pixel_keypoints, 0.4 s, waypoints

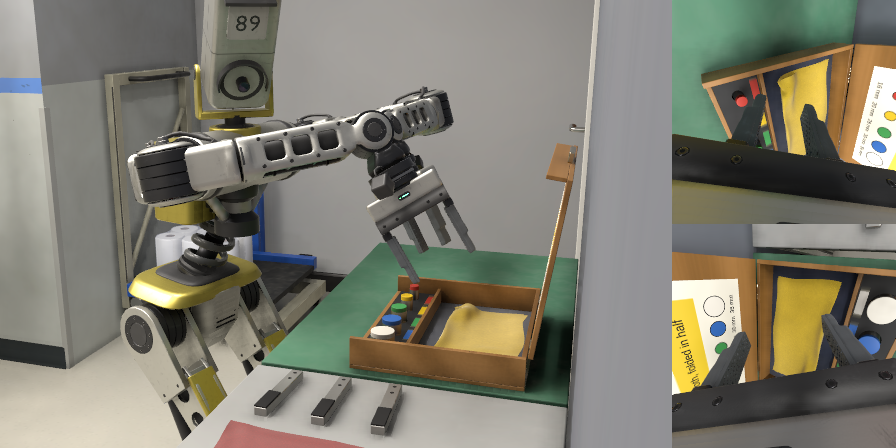R 152 52 1110, 50 87 -1, -86 49 10, 80. L 167 30 1326, 43 90 3, 68 -30 -67, 40. Base. Camera 485, 0 -97 -25

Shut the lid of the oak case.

R587390507661460515611516478 L554410528588499520573507530 B500500500
